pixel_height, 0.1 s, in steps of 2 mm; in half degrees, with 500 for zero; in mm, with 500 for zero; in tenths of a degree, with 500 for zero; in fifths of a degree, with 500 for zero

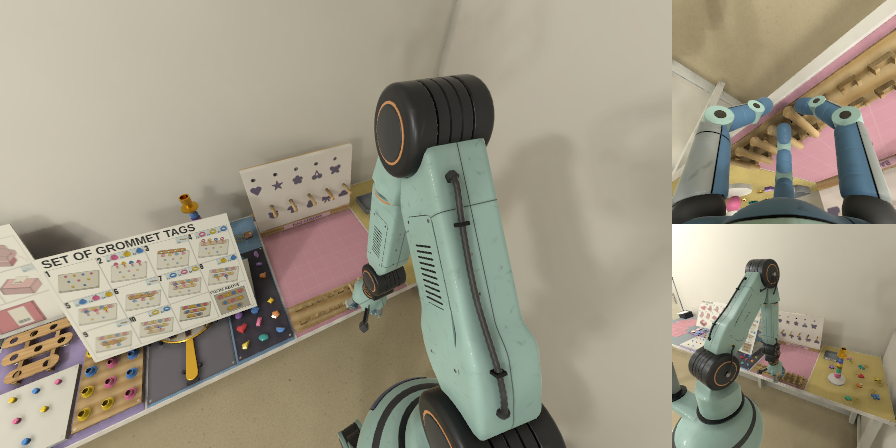R 82 731 350, -9 98 20, -70 -21 68, 29, tips 0 -23 147, 19 11 146, -19 11 146. Base. Head -25 47. Camera 1562, 0 73 68, 100 0 0

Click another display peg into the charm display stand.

R362303413500500500501i500499500m499499500
